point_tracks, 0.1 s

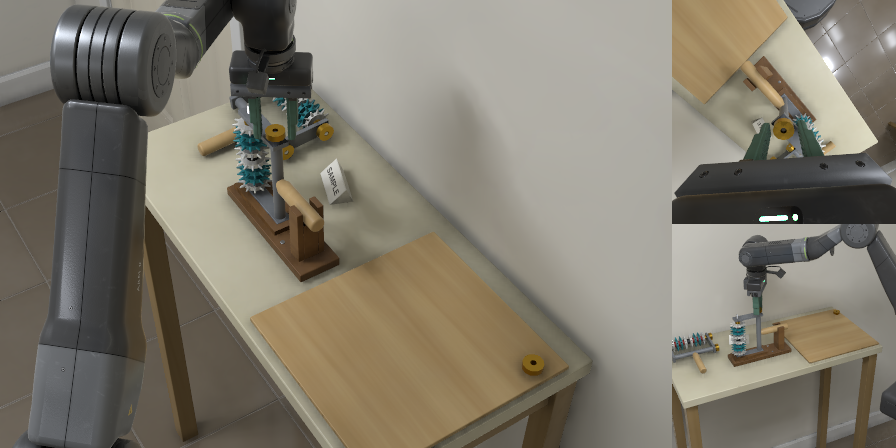R -88 -138 1439, 0 72 69, -100 -4 4, 38. Camera 1102, 0 -72 -70
0: (270.0, 58.9, 1.355)
1: (294.0, 128.7, 1.437)
2: (254.0, 127.5, 1.440)

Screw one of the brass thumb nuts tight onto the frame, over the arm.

0: (269.7, 59.1, 1.355)
1: (292.4, 123.1, 1.447)
2: (255.1, 133.6, 1.430)
